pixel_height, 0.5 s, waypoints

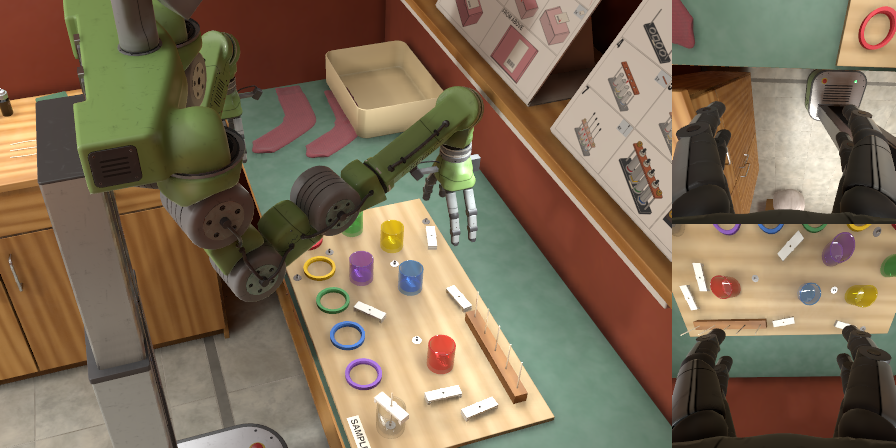R 213 1026 1223, 0 100 -1, -30 0 96, 126, tips 18 -74 147, 18 74 147, -18 74 147, -18 -74 147. L -279 1098 1598, 0 100 0, 29 0 -96, 126, tips 18 74 147, 18 -74 147, -18 -74 147, -18 74 147. Base. Camera 1301, -1 65 76, 100 2 0

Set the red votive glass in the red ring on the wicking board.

R446214277501500500500 L228141205500500500500 B499500500
